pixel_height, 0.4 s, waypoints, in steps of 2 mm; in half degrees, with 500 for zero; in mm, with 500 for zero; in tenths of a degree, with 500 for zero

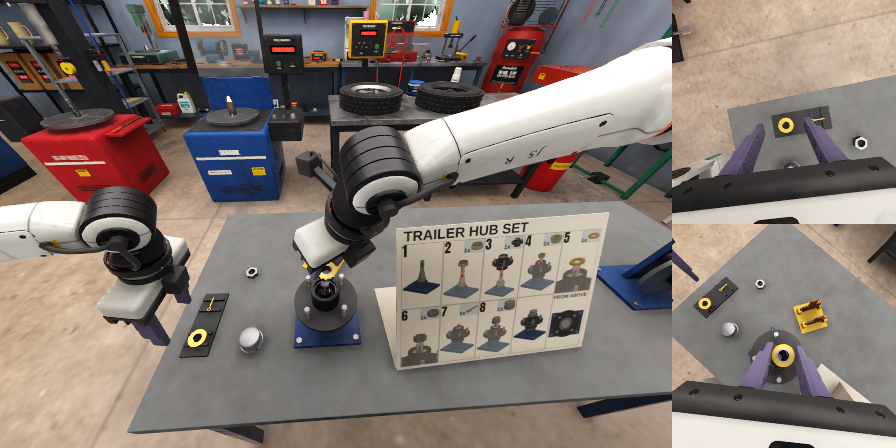R -21 340 260, -22 92 31, 80 -1 60, 39. L -314 424 198, -24 97 0, 0 0 100, 70. Base. Camera 1338, 0 67 74, 100 0 0

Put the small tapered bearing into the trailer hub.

R322269498499498500492 L172317457 B500500500
